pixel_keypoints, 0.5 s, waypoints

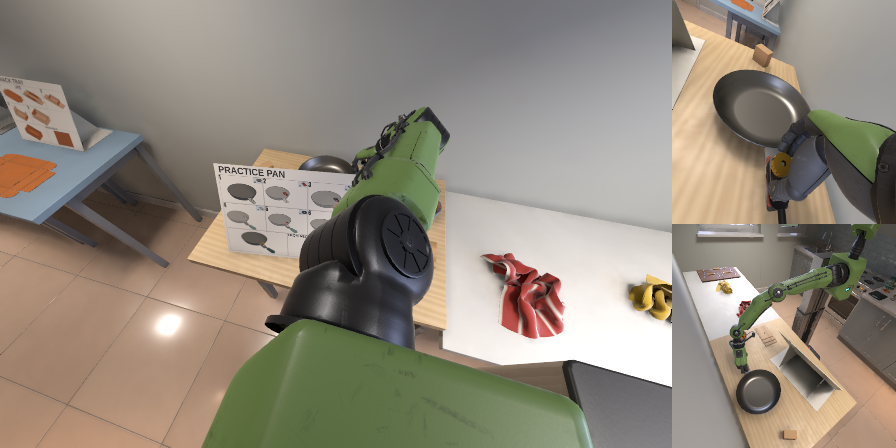R 110 -197 897, -1 65 76, -77 -48 41, 43, tips 15 17 124, 24 76 126, 6 76 125, -10 40 66. Base. Head -74 56. Camera 700, 0 -56 -83

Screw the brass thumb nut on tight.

R527393482535427508517424493t500500500i500501500m500500500r500500500 B500500500
